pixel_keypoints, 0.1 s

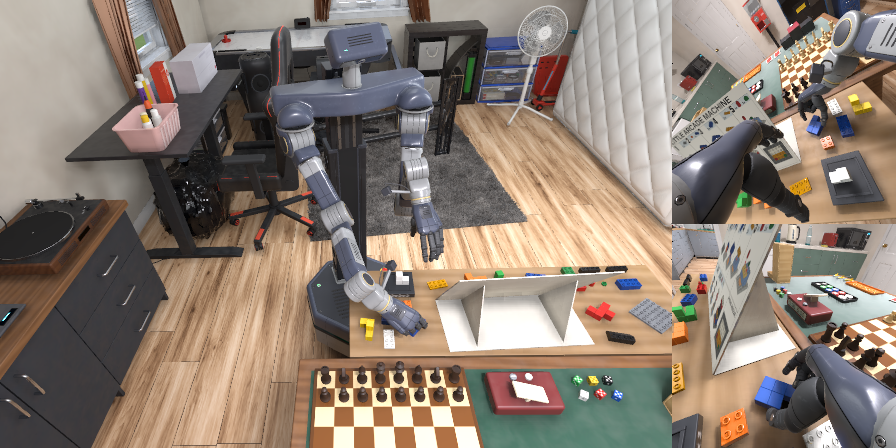R 237 292 1163, 39 41 82, 73 41 -55, 36, tips 15 12 125, 15 82 125, 6 44 74, -10 40 66, -21 39 60. L 262 68 1190, 5 77 64, -23 -61 76, 96, tips 15 12 123, 21 -106 124, 4 -106 125, -13 -107 122, -28 -104 102. Base. Camera 1021, -5 -77 -64

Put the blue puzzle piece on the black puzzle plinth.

R567633509568638508584653508t500500500i500500500m500500500l500500500 L586486500 B500500500
